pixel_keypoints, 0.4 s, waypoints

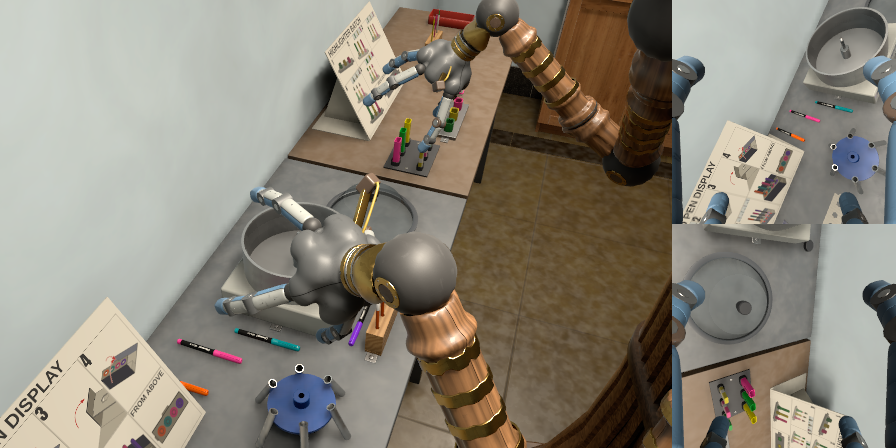R 157 -265 1377, -55 50 67, -32 -87 38, 195, tips 0 -110 179, 109 0 179, 0 109 179, -109 0 179. L -59 60 852, -49 4 87, 78 -44 45, 195, tips 0 110 179, 110 0 179, 0 -110 179, -110 0 179. Base. Camera 1829, 2 -76 -65

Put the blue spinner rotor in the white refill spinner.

R589295519581397549527285494m500500500 L498566500516511500391620500 B500500500
